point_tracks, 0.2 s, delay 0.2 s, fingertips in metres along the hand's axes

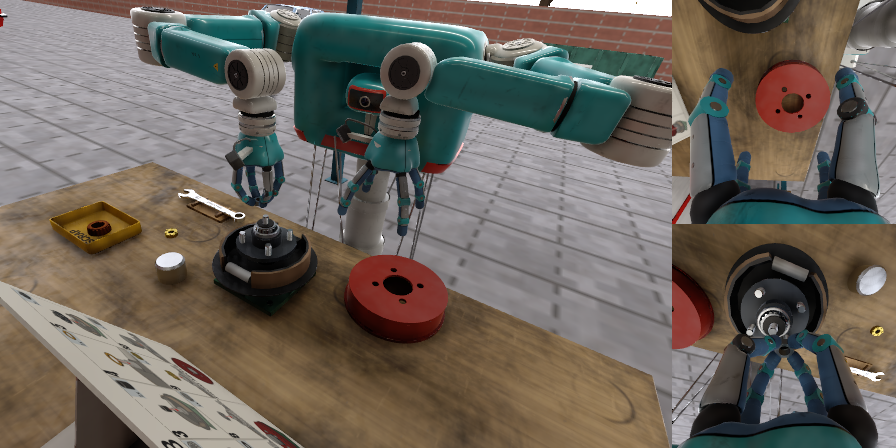R -141 -47 626, -9 84 53, -55 -49 68, 15, tips 0 -13 122, 14 0 122, 0 15 122, -14 0 122. L 80 -31 579, -10 84 53, -31 -53 79, 126, tips 0 73 123, 72 0 123, 0 -72 123, -73 0 123. Base. Camera 488, 9 -85 -53
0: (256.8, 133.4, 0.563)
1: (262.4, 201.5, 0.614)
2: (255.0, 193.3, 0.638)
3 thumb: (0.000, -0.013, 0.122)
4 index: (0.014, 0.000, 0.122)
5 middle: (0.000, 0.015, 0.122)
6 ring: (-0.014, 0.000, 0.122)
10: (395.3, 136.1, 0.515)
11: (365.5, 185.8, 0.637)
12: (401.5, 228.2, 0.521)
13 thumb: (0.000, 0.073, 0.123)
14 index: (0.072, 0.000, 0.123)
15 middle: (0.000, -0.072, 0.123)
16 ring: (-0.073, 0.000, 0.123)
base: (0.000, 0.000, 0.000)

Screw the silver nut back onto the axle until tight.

0: (264.1, 144.1, 0.562)
1: (267.3, 209.7, 0.618)
2: (262.3, 204.7, 0.631)
3 thumb: (0.000, -0.003, 0.117)
4 index: (0.001, 0.000, 0.115)
5 middle: (0.000, 0.000, 0.114)
6 ring: (0.001, 0.000, 0.114)
10: (421.6, 138.5, 0.510)
11: (390.2, 188.3, 0.633)
12: (424.7, 231.8, 0.514)
13 thumb: (0.000, 0.073, 0.124)
14 index: (0.072, 0.000, 0.124)
15 middle: (0.000, -0.072, 0.124)
16 ring: (-0.073, 0.000, 0.124)
